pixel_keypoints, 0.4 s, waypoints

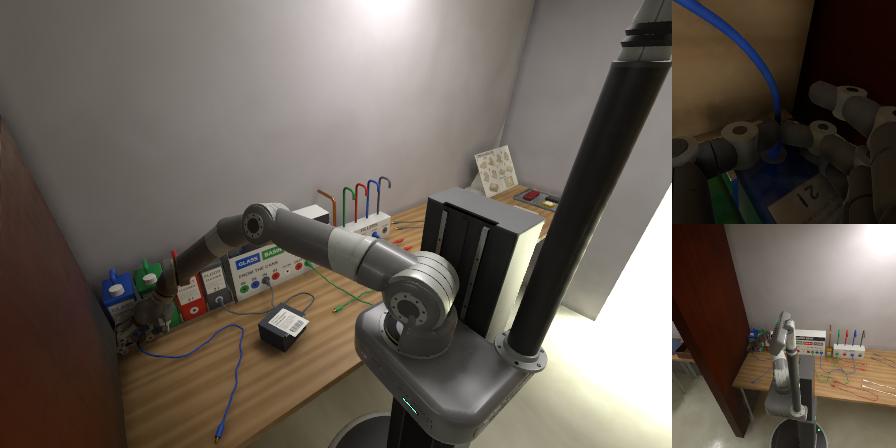R -641 375 965, -56 81 16, -60 -26 -76, 0, tips 0 -14 158, 30 31 178, 0 5 160, -30 28 178. Base. Camera 841, -1 -88 -48

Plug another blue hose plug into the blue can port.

R317624510303666512297666513t500504498i500500500m500486491r500514503
